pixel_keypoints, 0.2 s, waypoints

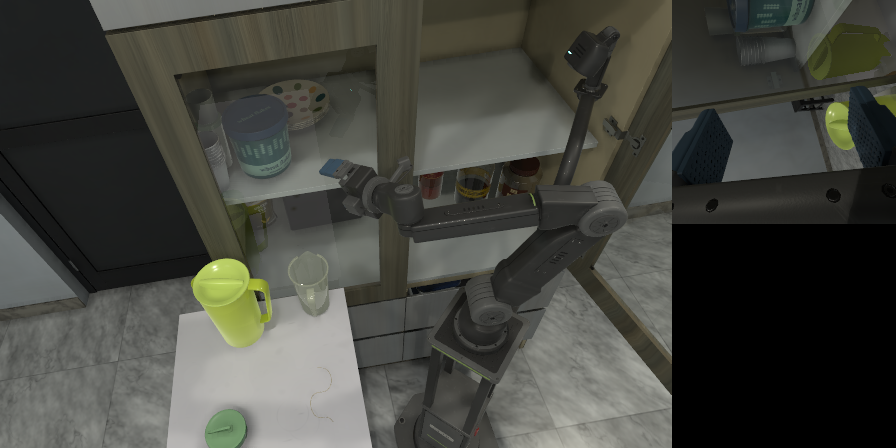R 12 -81 962, -62 -24 75, 49 62 61, 94. Camera 1315, -8 -65 -75

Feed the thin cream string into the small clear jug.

R536461497493411517505487488
